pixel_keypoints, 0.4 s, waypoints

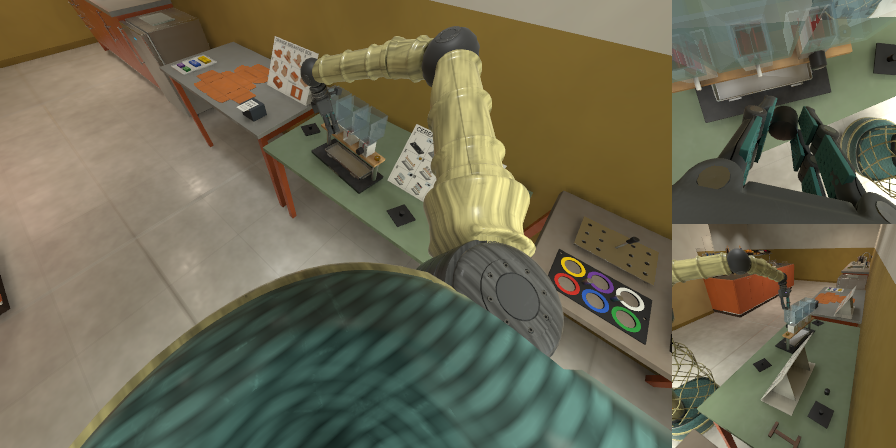R -16 -431 992, 29 47 83, 17 83 -53, 30. Base. Head -34 57. Camera 1638, 0 -54 -84

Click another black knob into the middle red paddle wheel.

R480346544494361534498367545 B500500500 E500500
